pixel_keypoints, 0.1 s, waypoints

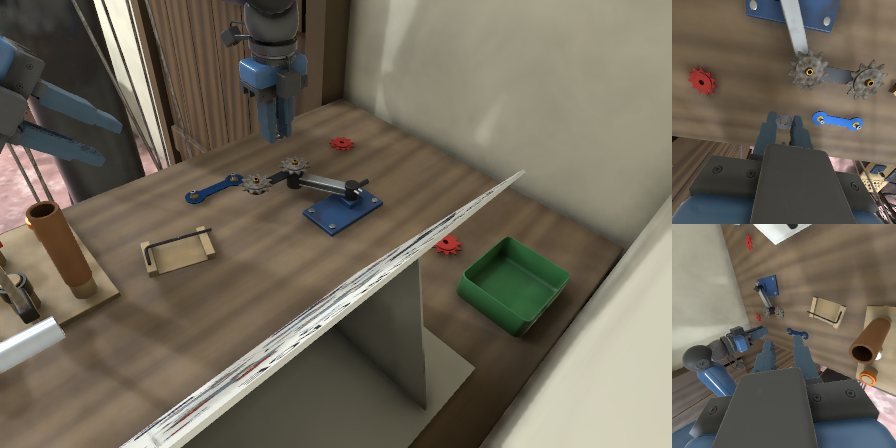R -242 -87 427, 51 21 83, -52 85 10, 28. L -100 -157 712, -6 73 68, -73 43 -53, 23. Base. Camera 1276, 6 -73 -68

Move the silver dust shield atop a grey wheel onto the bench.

R124281500272339501250401499 L434305577433401577442395559 B500500500
